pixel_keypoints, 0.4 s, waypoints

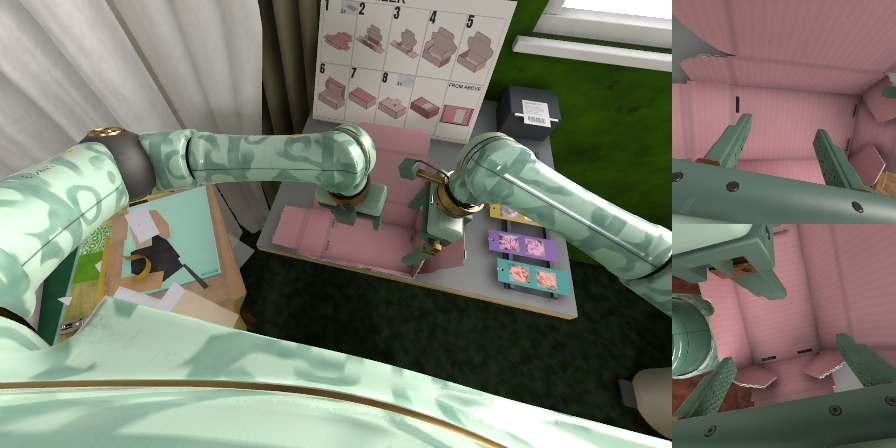R 145 13 560, -28 41 87, 21 -86 47, 110. L 43 -10 586, 17 37 91, 93 25 -28, 68. Base. Camera 1373, 0 -49 -87

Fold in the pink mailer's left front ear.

R590487606553549610559499563 L466451437503498443495490422 B500500500
